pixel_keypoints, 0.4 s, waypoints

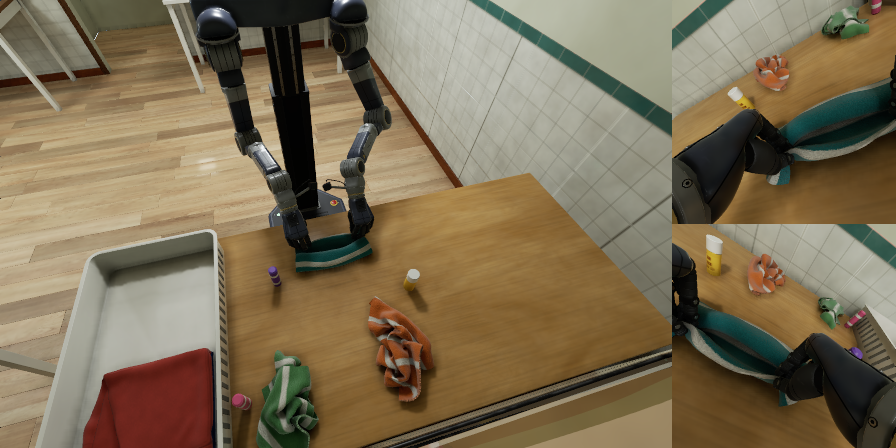R -100 68 1054, 20 62 76, 26 71 -65, 1, tips 15 36 125, 20 52 126, 4 53 125, -13 47 122, -28 49 110. L 65 37 1079, -10 72 69, -38 -67 64, 1, tips 14 -37 126, 20 -53 126, 4 -52 126, -13 -47 121, -28 -49 109. Base. Camera 1733, -1 -59 -80

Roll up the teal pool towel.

R461497490471530482472533488t504534484i499479491m500494497r500500500l500500500 L523477490518515484519518490t504464483i500522491m501510495r500500500l500499500
